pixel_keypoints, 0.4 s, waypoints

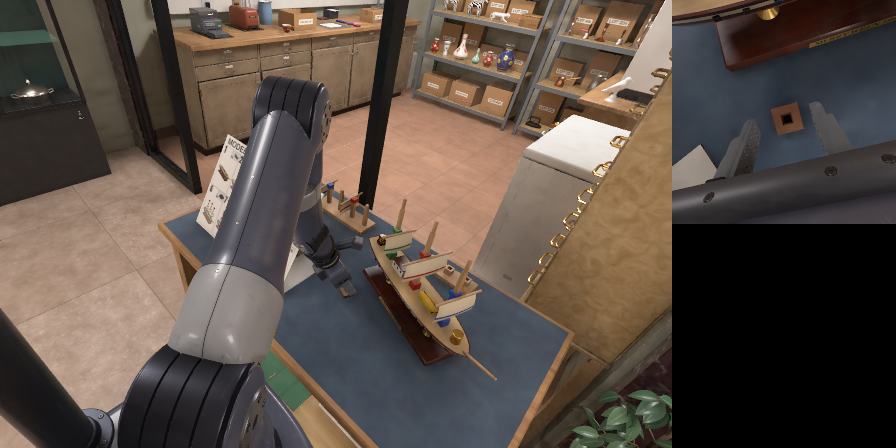R 26 154 939, 38 59 71, 39 59 -70, 54. Base. Camera 1506, 8 -78 -62

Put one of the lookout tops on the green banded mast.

R490562518 B500500500
